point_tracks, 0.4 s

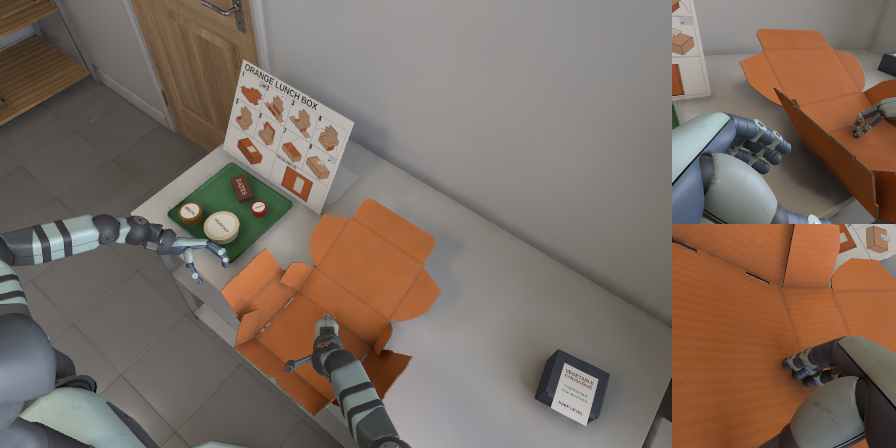R -32 293 1202, -1 54 84, -3 -84 54, 81, tips 12 -11 103, 18 87 105, 3 88 105, -11 90 103. L -302 116 1181, 51 86 9, -77 50 -41, 60, tips 13 -3 105, 18 -76 105, 4 -76 105, -10 -76 102. Base. Camera 1166, 0 -57 -82
0: (321.1, 323.4, 1.100)
1: (322.2, 361.1, 1.175)
2: (321.7, 321.6, 1.229)
3: (0.012, -0.011, 0.103)
4: (0.018, 0.087, 0.105)
5: (0.003, 0.088, 0.105)
6: (-0.011, 0.090, 0.103)
10: (185.0, 228.5, 1.170)
11: (196.8, 279.5, 1.164)
12: (225.4, 261.8, 1.197)
13: (0.013, -0.003, 0.105)
14: (0.018, -0.076, 0.105)
15: (0.004, -0.076, 0.105)
16: (-0.010, -0.076, 0.102)
base: (0.000, 0.000, 0.000)

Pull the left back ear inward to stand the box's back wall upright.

0: (321.5, 326.4, 1.107)
1: (322.4, 364.0, 1.181)
2: (321.9, 324.8, 1.235)
3: (0.012, -0.009, 0.104)
4: (0.018, 0.088, 0.105)
5: (0.003, 0.089, 0.105)
6: (-0.010, 0.090, 0.103)
10: (209.7, 200.9, 1.098)
11: (203.6, 251.0, 1.141)
12: (237.5, 245.4, 1.148)
14: (0.018, -0.075, 0.105)
15: (0.004, -0.075, 0.105)
